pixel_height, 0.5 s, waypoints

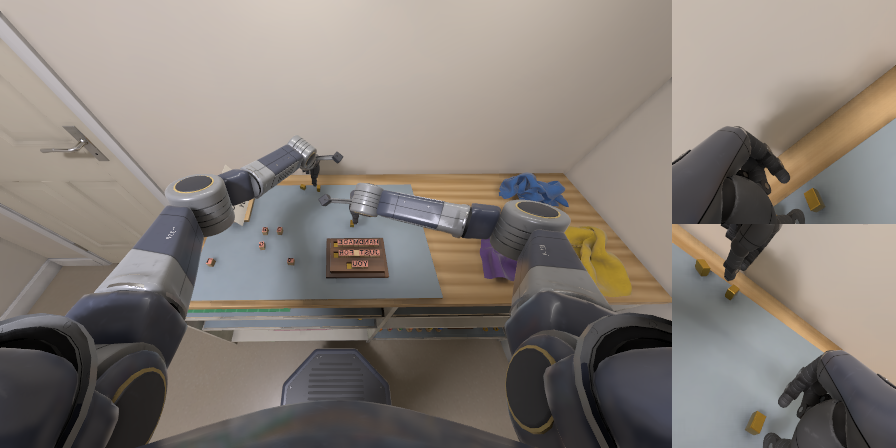R 64 595 456, 0 100 0, 6 0 100, 16, tips 15 25 124, 15 69 125, 6 43 74, -10 40 66, -22 39 60. L -78 594 629, 0 100 0, -3 0 -100, 16, tips 15 -25 124, 15 -69 126, 6 -43 73, -10 -40 66, -22 -39 59. Base. Head 0 54. Camera 663, 0 82 58, 100 0 0

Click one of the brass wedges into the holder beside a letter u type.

R351219043500500500500t500500500i500500500m500500500r500501499l500500500 L315179068500500500499t500499500i499501500m500500500r500500500l500500500 B500500500 E500500
